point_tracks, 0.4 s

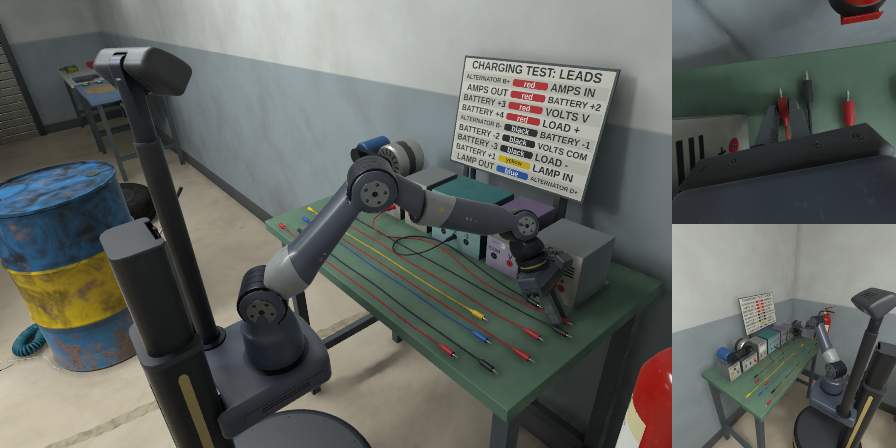R 493 202 999, 44 89 9, -70 41 -59, 18. Base. Camera 723, -10 -87 -48
0: (535.6, 266.4, 0.989)
1: (560.9, 309.8, 1.010)
2: (553.9, 318.7, 0.988)
base: (0.000, 0.000, 0.000)

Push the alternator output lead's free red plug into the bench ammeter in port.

0: (535.8, 265.1, 0.986)
1: (559.3, 310.8, 1.003)
2: (555.6, 315.6, 0.991)
